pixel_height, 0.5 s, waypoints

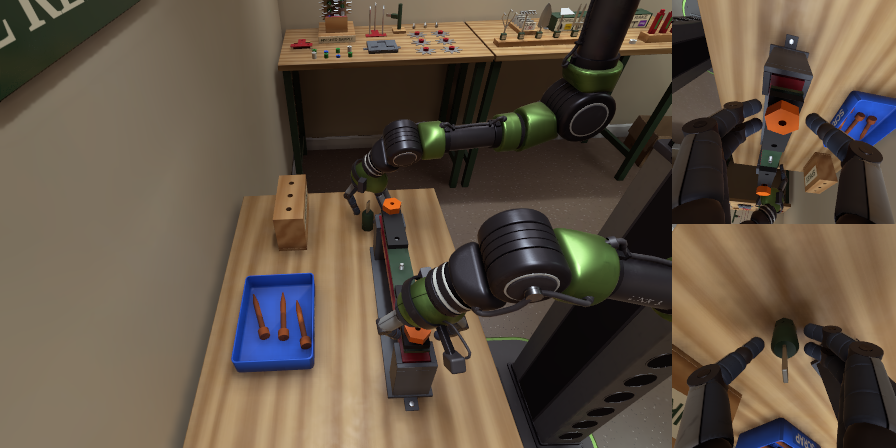R 59 635 694, 0 100 0, 88 0 -48, 43, tips 0 -31 145, 12 30 146, -12 30 146. L 106 508 292, -1 97 24, -99 2 -13, 48, tips 0 33 146, 12 -32 147, -12 -32 146. Base. Camera 684, -2 69 72, 100 3 0

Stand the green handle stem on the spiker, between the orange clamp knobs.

R367213049500500500482t500509500i500491501m500491501 L416328176500500500481t500490500i500509500m500509501 B500500500
